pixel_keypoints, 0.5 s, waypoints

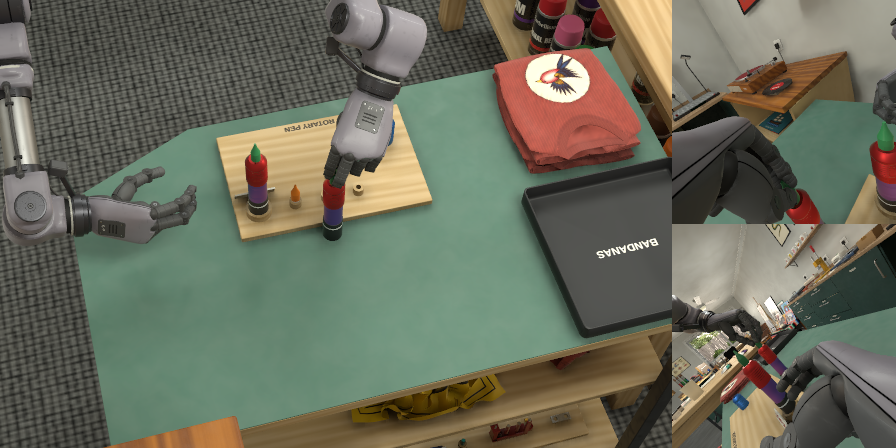R -250 -61 1718, 60 -50 62, 78 53 -32, 48, tips 15 15 124, 23 79 125, 5 78 125, -11 40 66, -27 38 59. L -2 -80 1668, -25 58 78, 22 -75 63, 2, tips 14 -38 123, 21 -53 126, 5 -56 126, -12 -43 55, -28 -40 51. Base. Camera 2321, 3 -55 -83

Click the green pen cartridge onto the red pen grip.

R282498500322424500353456501t500499500i500500500m500500499r500500499l500500500 L520344501500415501498427502t505478491i499513495m500513493r500500500l500500500 B500500500
